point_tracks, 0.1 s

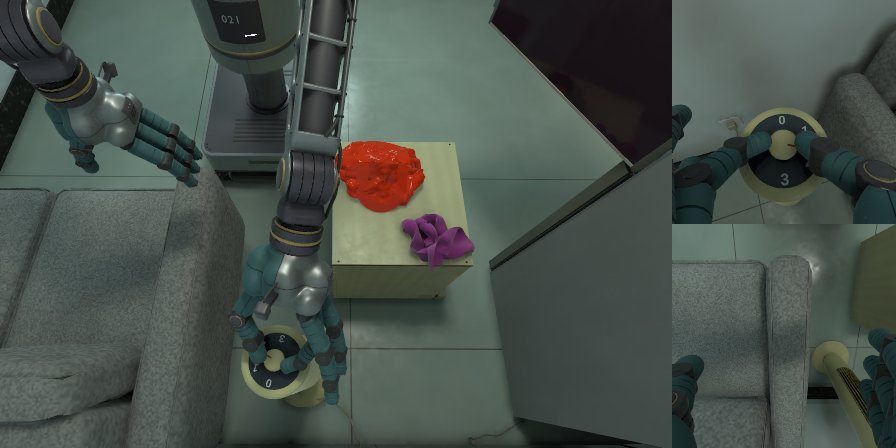R -449 -136 826, -1 39 92, 100 1 1, 202, tips 0 -119 232, 37 116 235, 0 116 235, -37 116 235. L -116 246 672, -21 91 36, -95 -27 13, 28, tips 0 28 231, 37 -125 232, 0 -28 234, -37 -125 232. Camera 1550, 1 -39 -92
0: (110.1, 131.0, 0.715)
1: (91.2, 163.5, 0.825)
2: (188.1, 164.3, 0.826)
3: (0.000, -0.119, 0.232)
4: (0.037, 0.116, 0.235)
5: (0.000, 0.116, 0.235)
6: (-0.037, 0.116, 0.235)
10: (282.7, 301.1, 0.629)
11: (260.9, 350.4, 0.675)
12: (284.8, 358.6, 0.669)
13: (0.000, 0.028, 0.231)
14: (0.037, -0.125, 0.232)
15: (0.000, -0.028, 0.234)
16: (-0.037, -0.125, 0.232)

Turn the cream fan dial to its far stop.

0: (110.0, 131.1, 0.716)
1: (91.2, 163.6, 0.825)
2: (188.0, 164.4, 0.826)
10: (293.9, 303.9, 0.632)
11: (266.7, 350.2, 0.677)
12: (281.9, 359.0, 0.671)
13: (0.000, 0.023, 0.230)
15: (0.000, -0.020, 0.231)
16: (-0.037, -0.124, 0.232)
